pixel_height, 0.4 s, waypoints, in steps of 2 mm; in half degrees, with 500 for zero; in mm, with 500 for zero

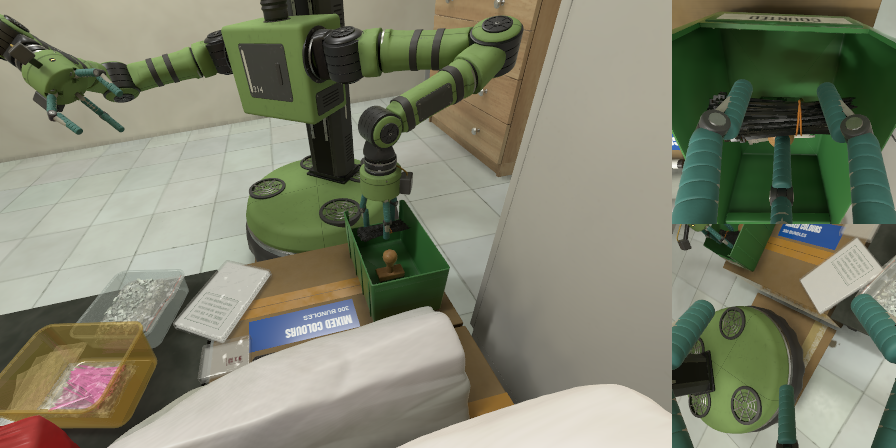R -464 179 607, 71 63 -31, -44 4 -90, 102. L 58 455 556, 0 100 0, 75 0 66, 56. Camera 834, -6 62 78, 99 10 0

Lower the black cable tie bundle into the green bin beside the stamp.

R108119328 L379245150500500500491
